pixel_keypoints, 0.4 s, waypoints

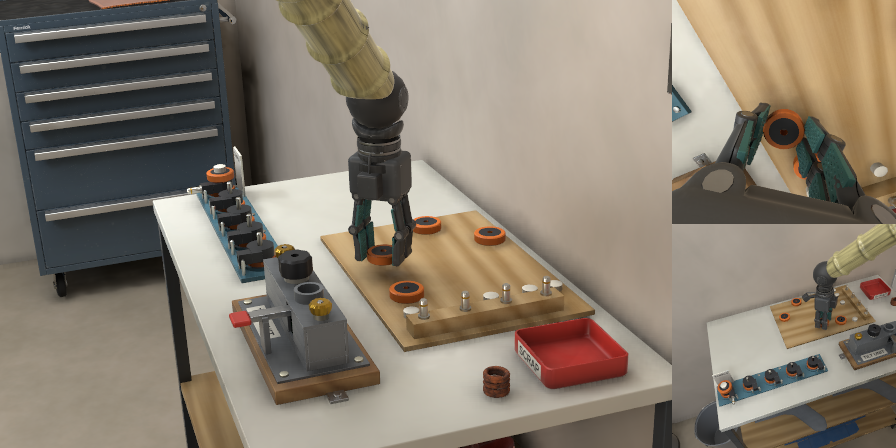R 71 34 1588, 5 92 38, 91 11 -41, 47. Camera 686, -6 -92 -38

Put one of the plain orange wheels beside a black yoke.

R484359568474460568500473563
